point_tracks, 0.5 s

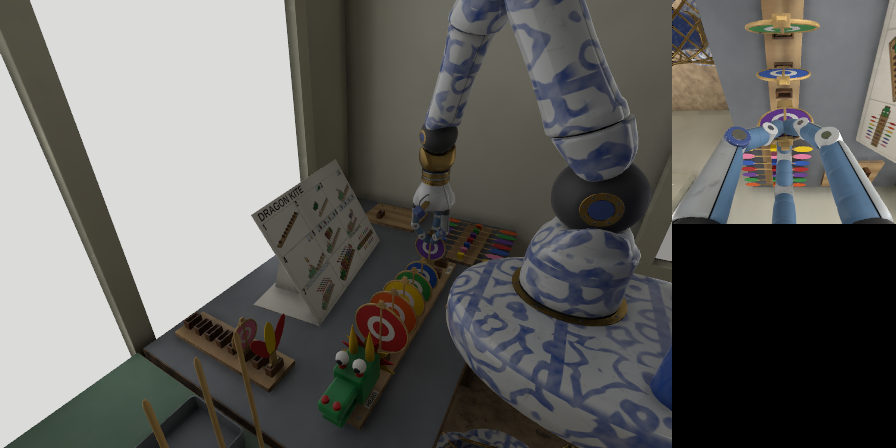R 230 32 848, 8 86 51, -44 -43 79, 1, tips 0 -7 146, 7 2 146, -9 6 147. Base. Camera 592, -4 -89 -46
0: (433.5, 191.6, 0.786)
1: (433.2, 238.5, 0.840)
2: (427.5, 234.5, 0.856)
3: (0.000, -0.007, 0.146)
4: (0.007, 0.002, 0.146)
5: (-0.009, 0.006, 0.147)
base: (0.000, 0.000, 0.000)

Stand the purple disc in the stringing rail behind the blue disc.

0: (433.9, 201.9, 0.797)
1: (433.1, 247.3, 0.852)
2: (427.6, 243.4, 0.867)
3: (0.000, -0.002, 0.143)
4: (0.000, 0.000, 0.142)
5: (-0.001, 0.001, 0.142)
